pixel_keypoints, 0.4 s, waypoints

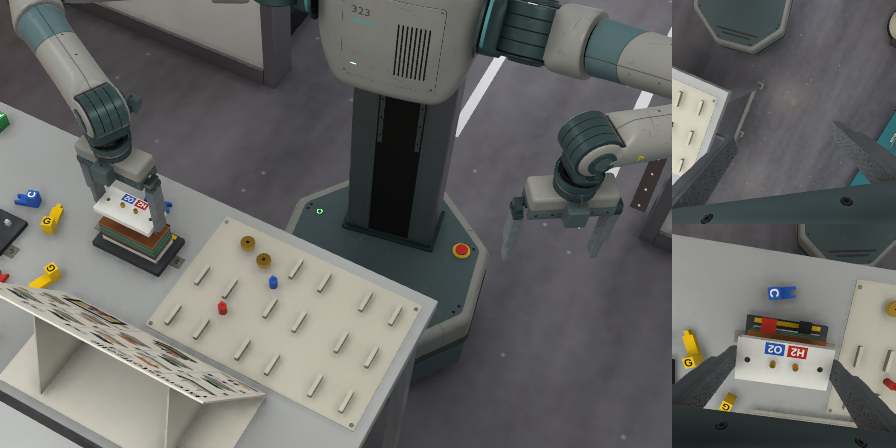R -371 -27 1630, -2 58 82, 88 39 -26, 119. L 340 41 1439, -2 58 81, 100 -5 6, 128. Base. Camera 2279, 2 -58 -81

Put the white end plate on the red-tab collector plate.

R283416502265458501326500502 L728470500757533500666541500 B501500500
